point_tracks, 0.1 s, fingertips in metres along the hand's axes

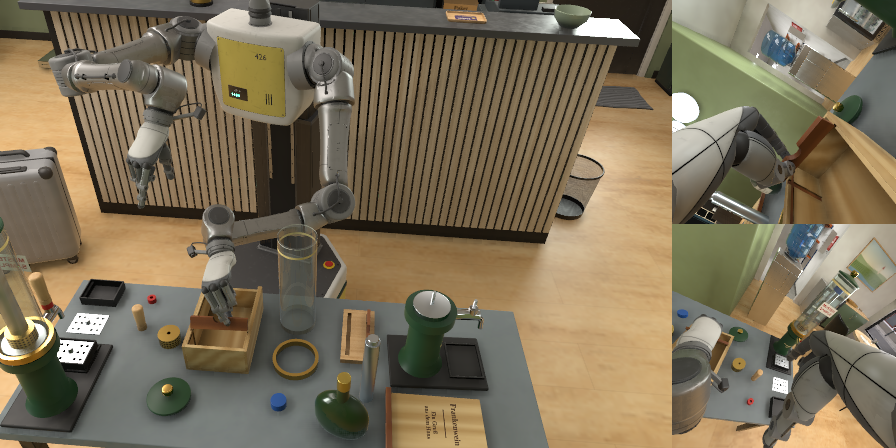R -412 -81 1242, -4 78 62, -36 57 -74, 73, tips 9 -10 133, 17 112 134, 7 47 80, -11 44 72. L -246 214 1220, 32 94 13, 11 -17 98, 0, tips 17 -41 133, 18 -59 135, 7 -49 68, -11 -46 60. Base. Camera 1046, 4 -79 -62
0: (147.4, 142.2, 1.167)
1: (168.5, 177.6, 1.276)
2: (143.9, 198.5, 1.207)
3 thumb: (0.009, -0.010, 0.133)
4 index: (0.017, 0.112, 0.134)
5 middle: (0.007, 0.047, 0.080)
6 ring: (-0.011, 0.044, 0.072)
10: (208.1, 268.4, 1.205)
11: (228.1, 315.8, 1.230)
12: (225.4, 318.9, 1.210)
13 thumb: (0.017, -0.041, 0.133)
14 index: (0.018, -0.059, 0.135)
15 middle: (0.007, -0.049, 0.068)
16 ring: (-0.011, -0.046, 0.060)
base: (0.000, 0.000, 0.000)

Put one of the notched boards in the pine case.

0: (147.6, 142.2, 1.167)
1: (168.6, 177.5, 1.276)
2: (143.9, 198.5, 1.207)
5 middle: (0.006, 0.047, 0.081)
6 ring: (-0.011, 0.044, 0.071)
10: (207.4, 269.0, 1.206)
11: (227.5, 316.4, 1.232)
12: (224.8, 319.4, 1.212)
13 thumb: (0.022, -0.061, 0.126)
14 index: (0.021, -0.040, 0.126)
